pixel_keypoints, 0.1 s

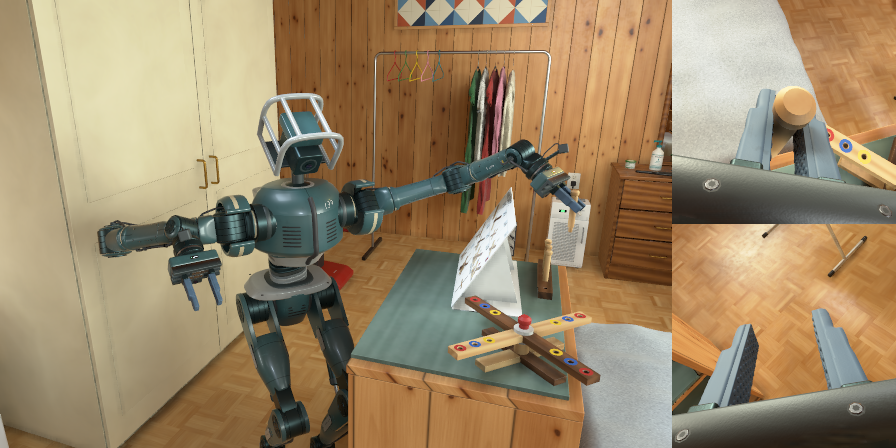R -287 172 1151, 42 76 -49, -86 17 -48, 41. L 629 -46 1346, 59 72 -37, -71 23 -67, 15. Base. Camera 1544, -1 -95 -31

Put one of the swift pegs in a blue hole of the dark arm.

R356550500 L705426500737473503740471496 B529469464
